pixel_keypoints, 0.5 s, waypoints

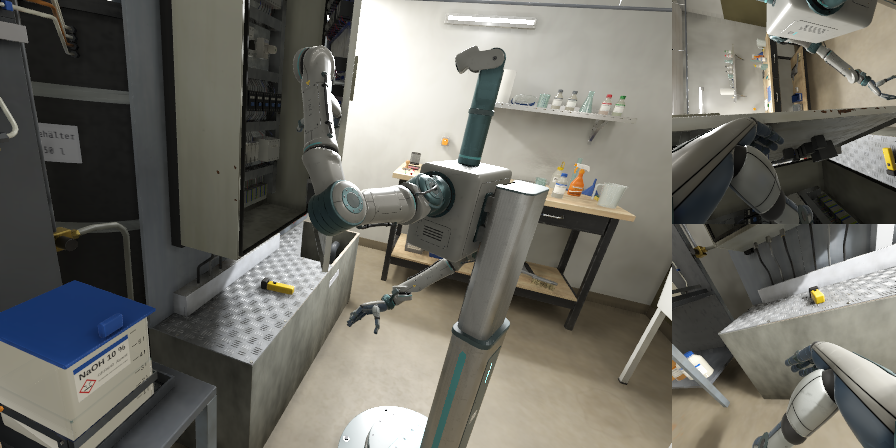R 104 405 1358, -38 76 -52, -90 -19 39, 93, tips 15 -10 122, 21 103 119, 4 105 123, -13 105 119, -28 102 98. L -56 -268 968, -50 41 76, -80 11 -59, 88, tips 15 3 122, 21 -99 120, 4 -100 123, -12 -102 120, -28 -98 100. Camera 1352, 12 -93 -34

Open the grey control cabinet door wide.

R535611500t500500500 L526318514490359533527364514t500507500i501494498m500495500r500496499l500497499
